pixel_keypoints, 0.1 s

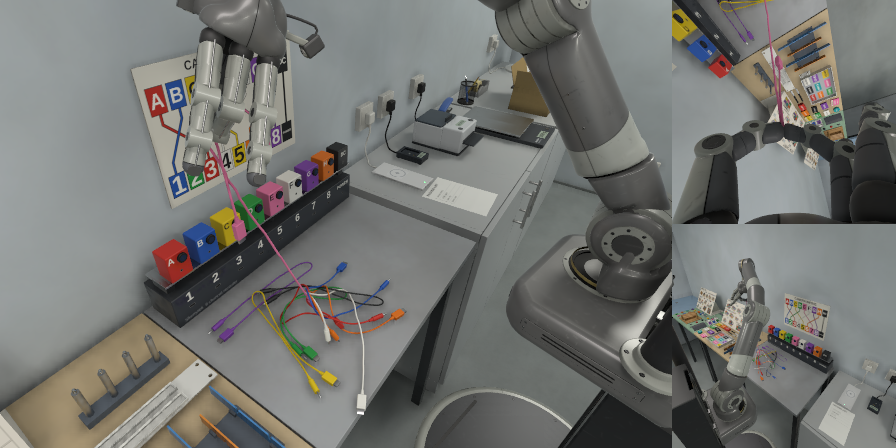R -151 -108 478, -36 87 35, 41 48 -77, 0, tips 0 -12 159, 30 108 170, 0 8 161, -30 94 177. Base. Camera 1558, 1 -80 -60

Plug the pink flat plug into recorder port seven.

R404206499374357498377364498t500511493i500499501m500483489r500501499 B500500500
